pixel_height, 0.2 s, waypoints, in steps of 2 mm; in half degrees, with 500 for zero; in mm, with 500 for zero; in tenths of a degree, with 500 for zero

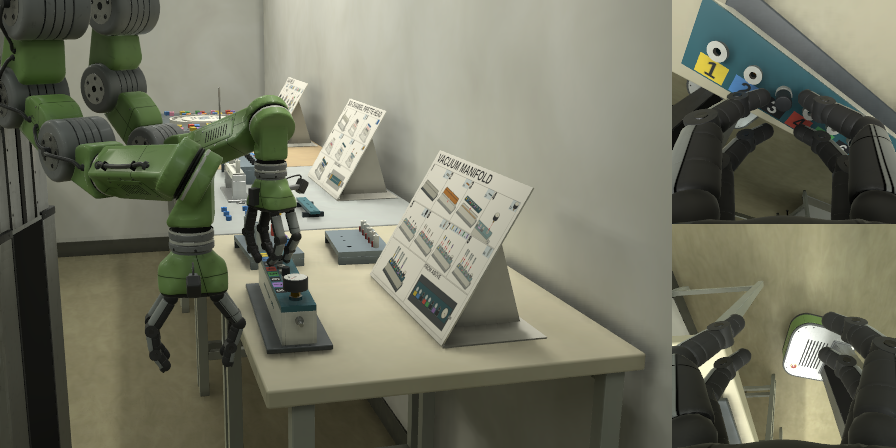R -191 450 1102, 0 100 0, -98 0 -20, 68, tips 18 -42 146, 18 42 146, -18 42 146, -18 -42 147. L -119 435 1552, 0 100 0, 71 0 -71, 23, tips 18 19 146, 18 -20 147, -18 -18 146, -18 18 146. Base. Camera 1384, 0 23 97, 100 0 0

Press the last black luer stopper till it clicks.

R195354467500500500501t500500500i500501500m500500500r500499500 L271251478500500500499t500500500i500500500m500499501r500502500 B500500500
